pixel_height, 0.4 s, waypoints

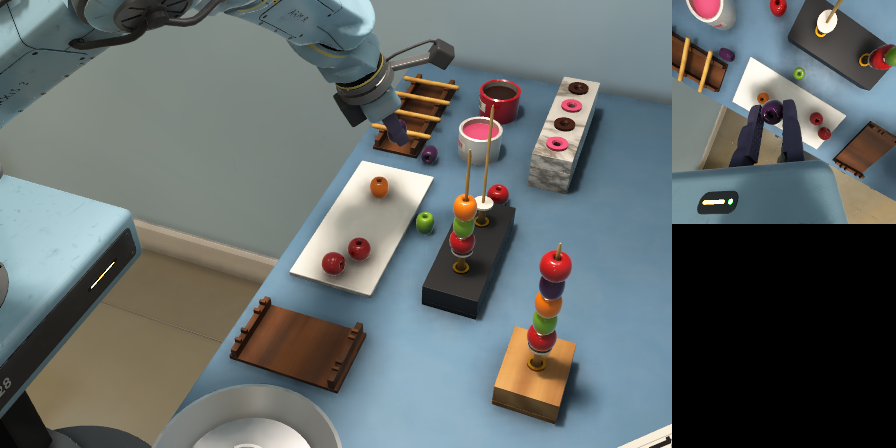R 48 583 793, 40 90 14, 30 1 -95, 23. Camera 740, -4 68 73, 100 5 0

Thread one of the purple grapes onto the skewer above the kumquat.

R424133211500500500498
